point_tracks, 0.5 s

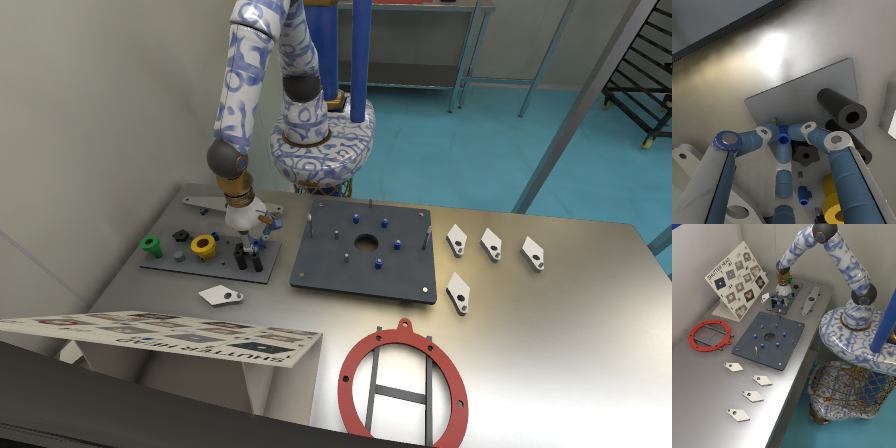R -199 47 764, 2 68 74, -87 37 -32, 11, tips 0 -14 146, 12 7 145, -11 6 146. Base. Camera 620, -1 -68 -73
0: (243.4, 207.6, 0.676)
1: (260.9, 239.6, 0.769)
2: (248.9, 244.6, 0.759)
3: (0.000, -0.014, 0.146)
4: (0.012, 0.007, 0.145)
5: (-0.011, 0.006, 0.146)
base: (0.000, 0.000, 0.000)

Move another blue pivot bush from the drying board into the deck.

0: (245.9, 196.7, 0.647)
1: (261.6, 232.3, 0.738)
2: (253.6, 235.5, 0.732)
3: (0.000, -0.008, 0.143)
4: (0.003, 0.002, 0.140)
5: (-0.002, 0.001, 0.141)
